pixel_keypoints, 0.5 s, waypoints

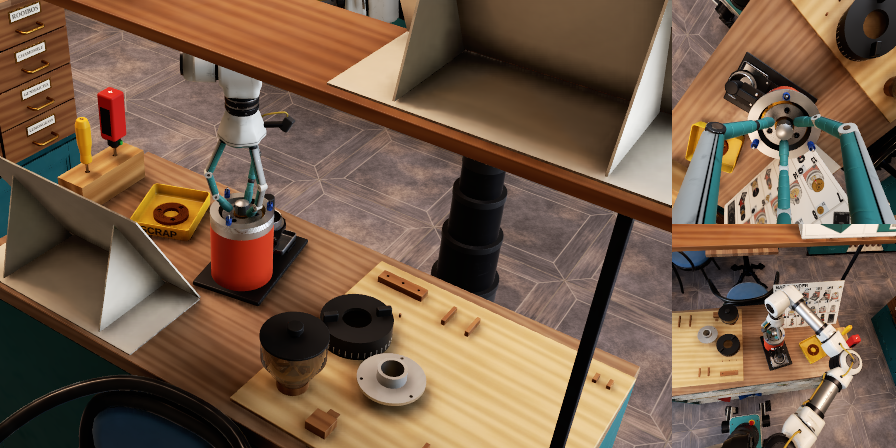R -175 -35 1715, -6 81 58, -34 53 -78, 34, tips 0 -23 200, 20 12 200, -20 12 200. Base. Camera 1991, 6 -81 -58

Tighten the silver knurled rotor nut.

R406388500410466493403475507t500516497i482490495m518489495 B500500500
